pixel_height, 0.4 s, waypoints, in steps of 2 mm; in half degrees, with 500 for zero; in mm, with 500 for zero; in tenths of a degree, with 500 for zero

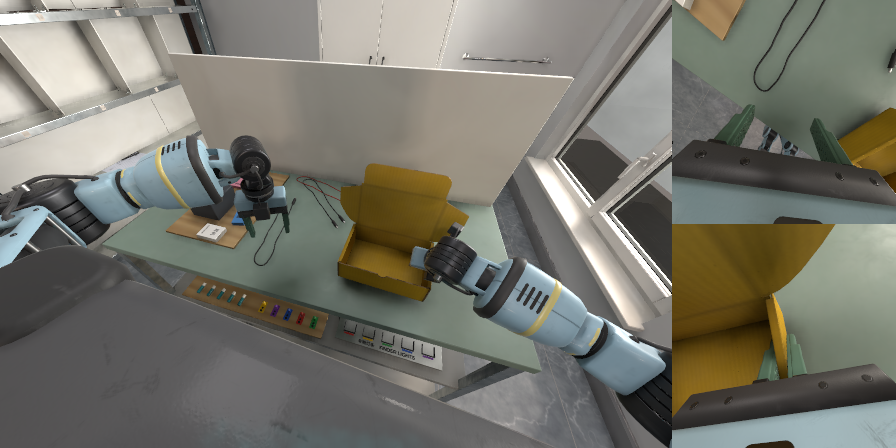R 254 526 357, 18 84 52, 94 0 -34, 9. L -176 436 406, -2 100 -1, 98 2 20, 78. Base. Camera 1425, 0 71 70, 100 0 0

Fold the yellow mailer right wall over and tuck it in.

R426264450500499500499 L269229494500501500500 B492547469
